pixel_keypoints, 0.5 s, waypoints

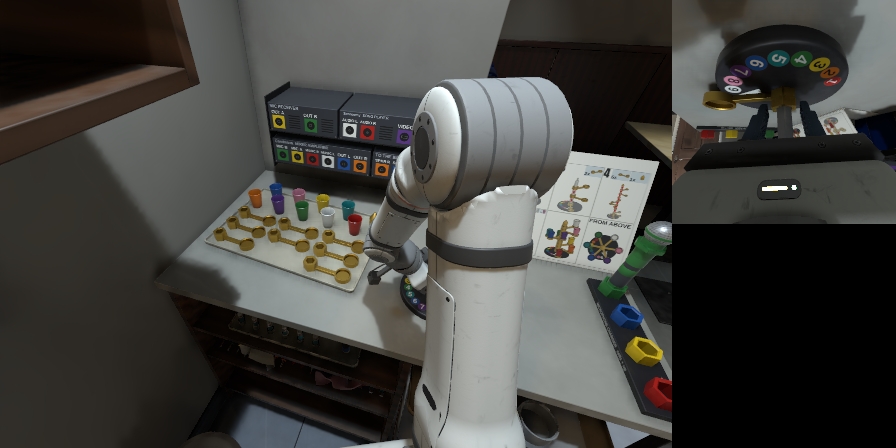R 243 139 733, 67 47 58, -23 -62 75, 44. Base. Head -6 39. Camera 621, 0 -77 -63

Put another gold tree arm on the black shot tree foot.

R504510475543558472534529474 B500500500
